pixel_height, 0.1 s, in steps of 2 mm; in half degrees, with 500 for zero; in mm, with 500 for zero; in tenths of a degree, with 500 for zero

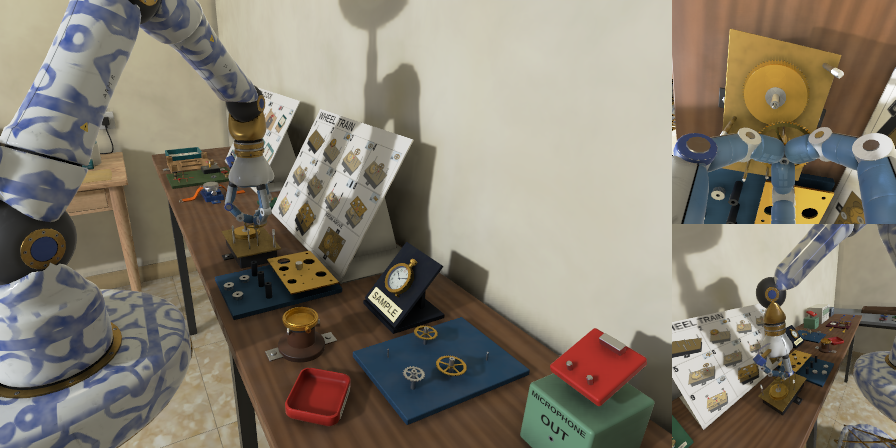R -177 372 905, 0 100 0, 99 0 14, 3, tips 0 -9 133, 8 5 132, -9 5 132. Base. Camera 1303, 0 38 92, 100 1 0

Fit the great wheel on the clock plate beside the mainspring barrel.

R255226460500500500497t500503498i498499498m503498498 B500500500
